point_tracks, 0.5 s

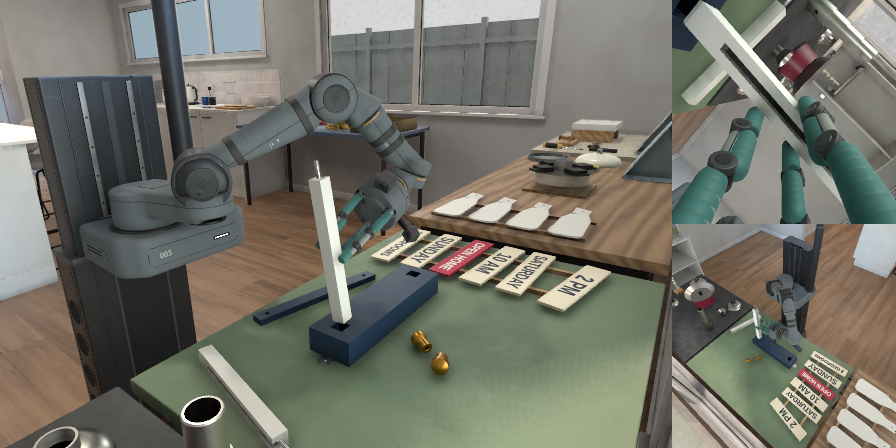R -5 52 788, -56 57 -61, 78 10 -62, 38. Base. Camera 489, -2 -95 -32
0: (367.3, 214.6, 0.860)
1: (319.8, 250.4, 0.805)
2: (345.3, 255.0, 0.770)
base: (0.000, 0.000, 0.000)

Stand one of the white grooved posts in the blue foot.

0: (366.4, 213.8, 0.859)
1: (327.1, 251.9, 0.794)
2: (336.0, 253.3, 0.781)
